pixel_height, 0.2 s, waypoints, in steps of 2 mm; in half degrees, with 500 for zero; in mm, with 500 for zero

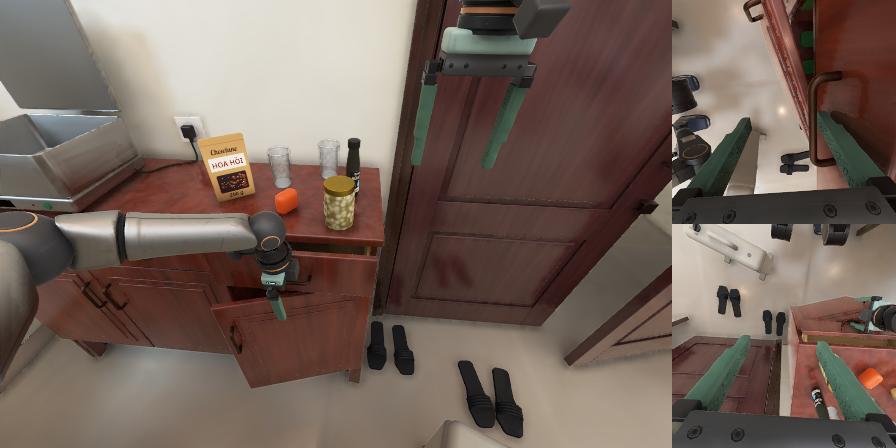R 155 155 334, 0 100 0, -99 0 12, 80. L -116 527 380, 2 99 12, 9 -12 99, 80. Camera 1285, 0 63 78, 100 0 0

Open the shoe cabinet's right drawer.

R451156565 L283303379
